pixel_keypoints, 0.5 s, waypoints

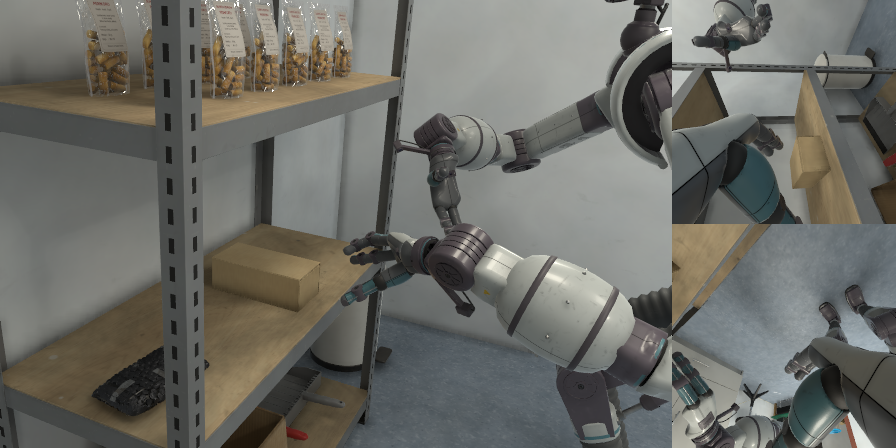R 246 -45 1252, -3 29 -96, 22 94 27, 119, tips 21 -14 152, 30 130 154, 6 130 154. L 32 98 1095, -86 39 33, -11 49 -86, 119, tips 21 14 152, 30 -130 154, 6 -130 154. Camera 601, 7 -94 -34

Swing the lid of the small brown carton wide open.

R617463481582436512631499455t500500500i500500500m500500500 L552576579487616588509569581t500500500i500500500m500500500
